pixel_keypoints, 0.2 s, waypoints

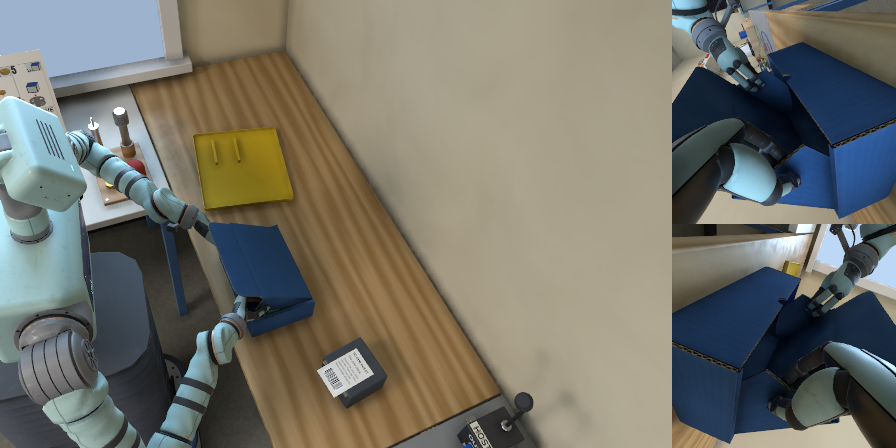R -170 198 1410, 75 3 66, -33 -84 43, 0, tips 13 36 102, 18 46 104, 4 46 103. L -264 28 1518, 73 1 68, -51 -66 55, 0, tips 13 -36 102, 18 -46 104, 3 -46 103. Base. Camera 1376, 12 -59 -80

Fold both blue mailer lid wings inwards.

R387623501431624500429613500t502514494i499491497m500498499 L359515501t503485494i500510496m500502499 B500500500
